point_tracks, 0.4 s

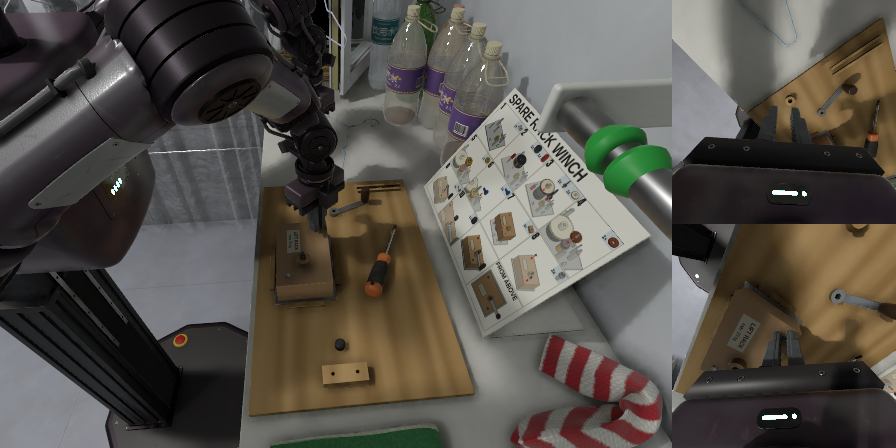R -39 -2 759, -1 69 72, 70 -51 50, 8. L -60 -199 845, 0 69 72, 82 42 -40, 19. Base. Camera 626, 0 -69 -72
0: (314.2, 176.2, 0.673)
1: (311.3, 225.6, 0.752)
2: (321.1, 218.6, 0.766)
10: (305.8, 85.2, 0.758)
11: (315.5, 138.5, 0.837)
12: (302.2, 133.1, 0.852)
base: (0.000, 0.000, 0.000)

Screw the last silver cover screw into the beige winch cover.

0: (314.2, 177.0, 0.672)
1: (311.8, 222.6, 0.759)
2: (321.5, 222.7, 0.759)
10: (306.0, 85.3, 0.758)
11: (315.6, 138.6, 0.837)
12: (302.3, 133.1, 0.853)
